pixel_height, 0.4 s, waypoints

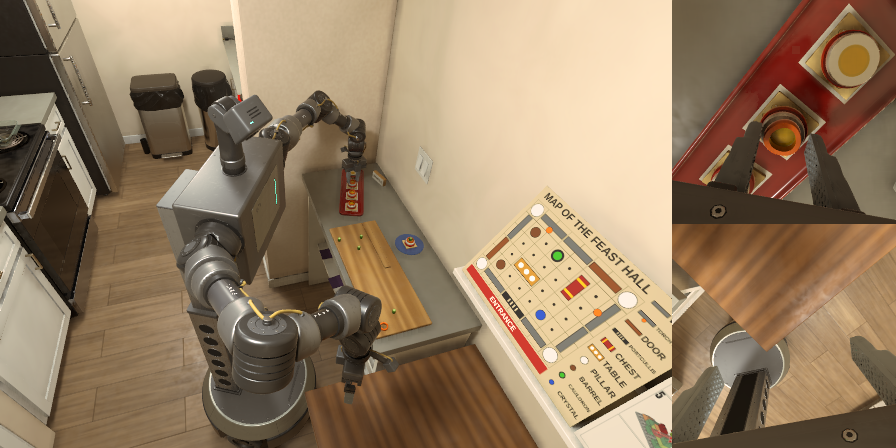R 85 956 448, 0 100 0, -19 0 -98, 110. L 136 1171 1554, 0 100 0, 91 0 41, 39. Base. Camera 1217, 3 69 72, 100 -4 0

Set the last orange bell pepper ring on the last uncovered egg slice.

R352375261 L354181069501500501500 B500500500
